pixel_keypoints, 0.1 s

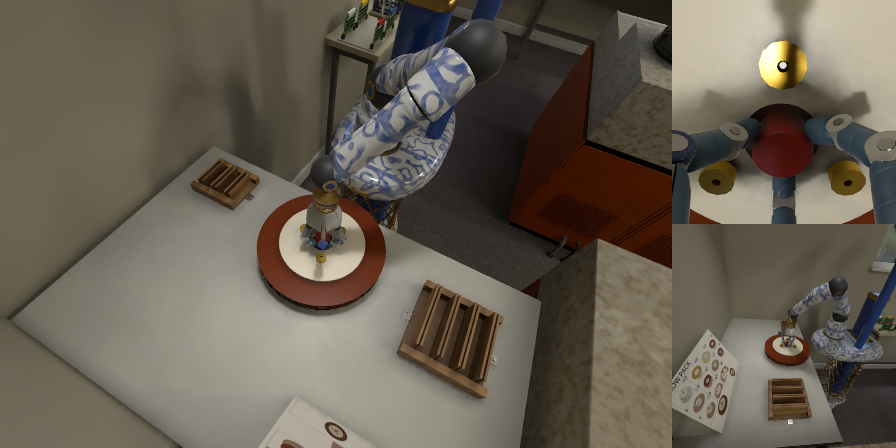R -37 38 856, -8 56 82, -85 -47 24, 35, tips 0 -27 145, 22 12 145, -21 12 145. Base. Camera 810, 8 -56 -82

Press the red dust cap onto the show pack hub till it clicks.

R488480501496528499476511502t500498500i501501500m499501500
